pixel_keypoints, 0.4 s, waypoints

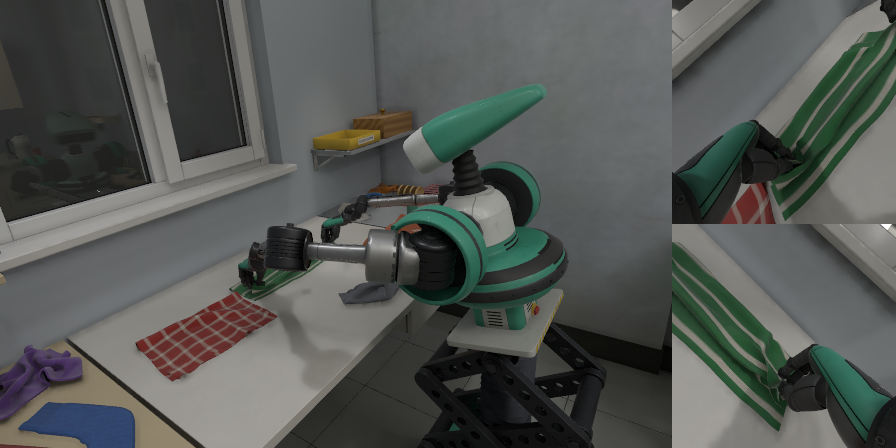R -27 81 1629, -11 90 42, -93 -25 29, 0, tips 14 51 120, 24 58 126, 4 51 124, -13 49 121, -28 51 109. L -258 199 1363, -3 86 51, 50 46 -73, 0, tips 15 -46 125, 24 -53 127, 2 -46 125, -13 -47 122, -28 -49 110. Base. Camera 1442, -9 -93 -35

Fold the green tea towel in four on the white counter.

R495481499493523499488521498t504516491i497482493m501495498r500501500l500501500 L417536499421582499419577499t504471485i495521491m502508496r500500500l500500500 B500500500
